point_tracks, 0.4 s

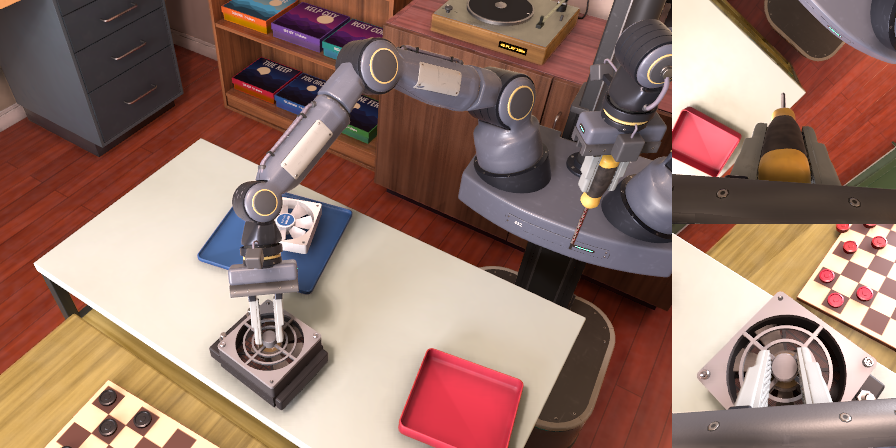R -112 185 1038, 8 99 10, -99 8 -8, 24. L 407 -65 966, 0 70 72, 100 -5 5, 31. Base. Camera 963, 0 -70 -72
0: (261.7, 263.2, 1.026)
1: (281.1, 332.8, 1.039)
2: (254.9, 335.4, 1.036)
10: (622.9, 117.8, 0.880)
11: (613.2, 180.2, 0.967)
12: (581.4, 181.8, 0.964)
base: (0.000, 0.000, 0.000)

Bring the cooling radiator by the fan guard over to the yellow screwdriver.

0: (262.7, 255.7, 1.014)
1: (278.0, 326.7, 1.027)
2: (259.8, 328.4, 1.025)
10: (622.9, 117.7, 0.880)
11: (608.7, 180.3, 0.967)
12: (585.9, 181.4, 0.965)
